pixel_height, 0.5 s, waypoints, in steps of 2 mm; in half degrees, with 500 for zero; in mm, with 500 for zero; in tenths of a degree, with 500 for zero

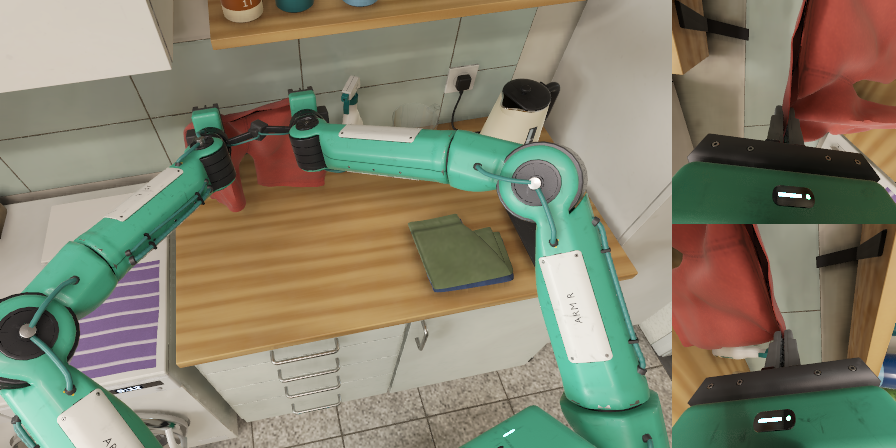R -89 646 748, -19 34 92, -6 -94 33, 3. L -262 651 708, -20 35 92, 8 94 -34, 4. Base. Camera 1871, -1 83 56, 100 2 0

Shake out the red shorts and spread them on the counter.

R298104610500500500497 L213120608500500500496
